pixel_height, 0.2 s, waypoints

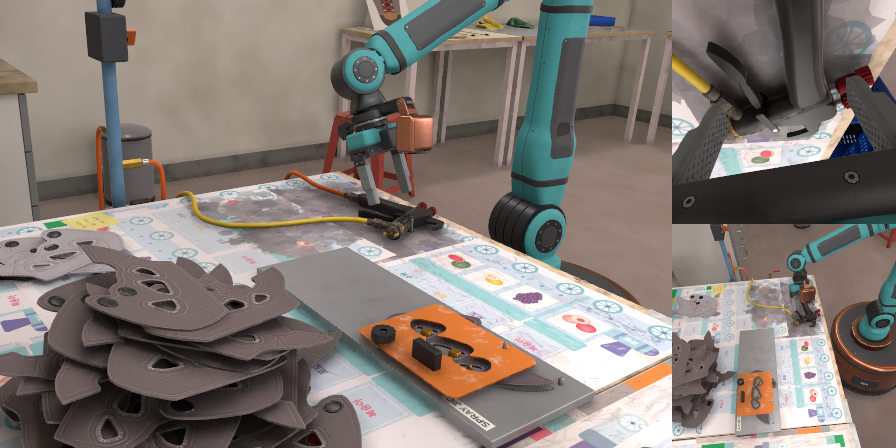R 115 409 1246, 31 92 -25, 64 0 77, 92. Base. Camera 464, 1 36 93, 100 -4 0

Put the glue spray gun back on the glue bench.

R391167099492510490518 B500500500
